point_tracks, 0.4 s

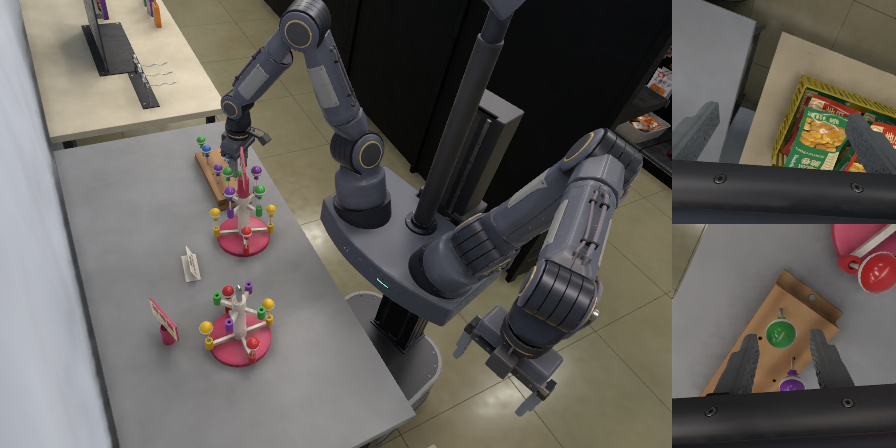R -285 -164 1420, -13 68 72, -37 64 -67, 44. L 241 240 753, -13 68 72, 67 59 -44, 110. Base. Camera 1068, 13 -68 -72
0: (237.2, 133.8, 1.334)
1: (243.2, 161.1, 1.442)
2: (232.2, 173.3, 1.399)
10: (521.3, 337.8, 0.667)
11: (525.2, 409.1, 0.725)
12: (457.0, 347.6, 0.782)
base: (0.000, 0.000, 0.000)

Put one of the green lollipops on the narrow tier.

0: (238.0, 140.8, 1.356)
1: (243.8, 167.2, 1.464)
2: (233.1, 179.5, 1.421)
10: (521.4, 337.6, 0.667)
11: (525.3, 409.0, 0.725)
12: (457.1, 347.4, 0.782)
